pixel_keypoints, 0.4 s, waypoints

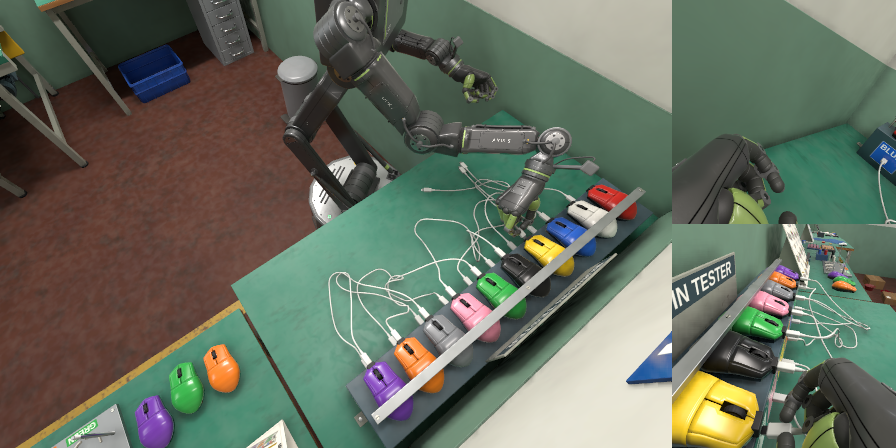R 459 23 817, 24 83 51, -89 40 -23, 2, tips 13 35 106, 19 57 109, 6 45 63, -10 43 56, -22 42 51. L 476 -392 1062, 18 98 -1, -98 18 -4, 9, tips 18 -29 107, 17 -64 108, 6 -43 74, -10 -41 66, -22 -39 59. Base. Camera 855, -5 -48 -87

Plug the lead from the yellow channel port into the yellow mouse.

R680445507679505506675510508t505508496i501492495m500500499r500501499l500500499 L637265500641320500648319500t499500500i500500500m500500500r500500500l500500500 B500500500
